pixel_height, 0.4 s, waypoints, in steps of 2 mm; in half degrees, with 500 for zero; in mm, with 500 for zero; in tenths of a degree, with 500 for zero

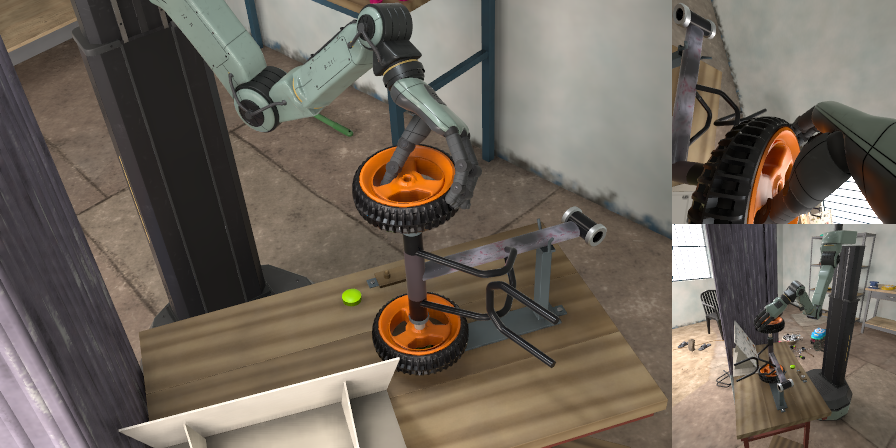R 40 848 1036, -31 78 -55, 86 -1 -51, 106, tips 19 -8 149, 27 121 150, 5 115 150, -16 114 145. Base. Camera 1959, -8 66 75, 99 12 0

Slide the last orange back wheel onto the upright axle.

R426208535500500500485t499523503i500487503m500490500r500500500 B500500500
